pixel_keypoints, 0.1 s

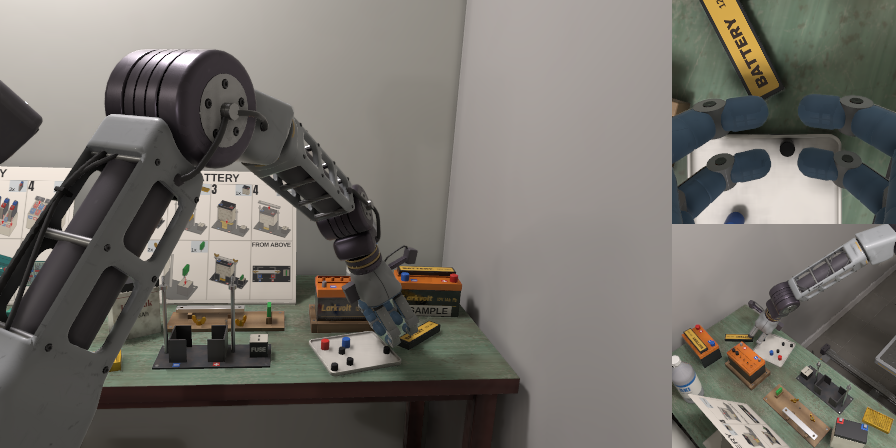R 106 193 930, 37 84 39, 38 24 -89, 16, tips 18 -16 131, 18 16 131, -18 16 131, -18 -16 130. Camera 454, 4 -97 -25

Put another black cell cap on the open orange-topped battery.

R535582500555657498562669503t500499500i500500500m500500500r500500500
